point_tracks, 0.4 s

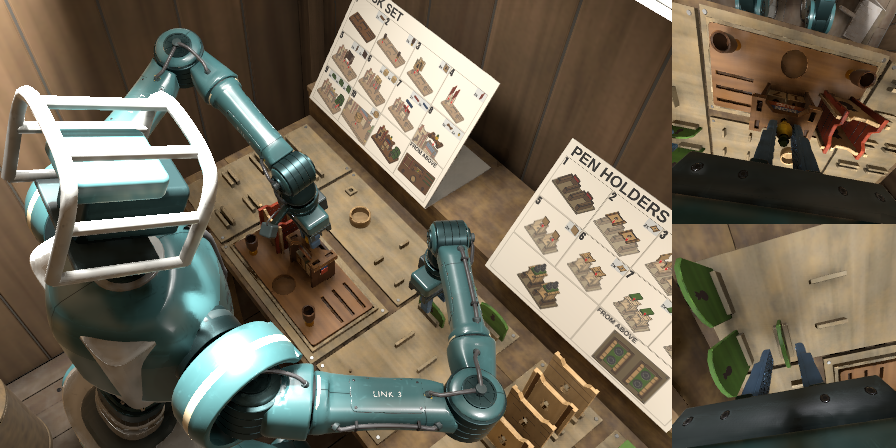R 192 149 1300, 0 60 80, -81 47 -35, 32. L -51 26 1314, 10 54 84, -59 -65 49, 20. Base. Camera 1191, -1 -60 -80
0: (441.2, 265.9, 1.204)
1: (443.4, 292.7, 1.310)
2: (423.2, 306.4, 1.291)
10: (300.2, 201.7, 1.213)
11: (303.4, 229.4, 1.323)
12: (315.1, 242.8, 1.304)
base: (0.000, 0.000, 0.000)

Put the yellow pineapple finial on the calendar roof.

0: (439.3, 271.7, 1.224)
1: (441.6, 297.8, 1.329)
2: (421.6, 311.3, 1.310)
10: (301.7, 205.6, 1.224)
11: (307.1, 236.4, 1.329)
12: (312.8, 243.2, 1.319)
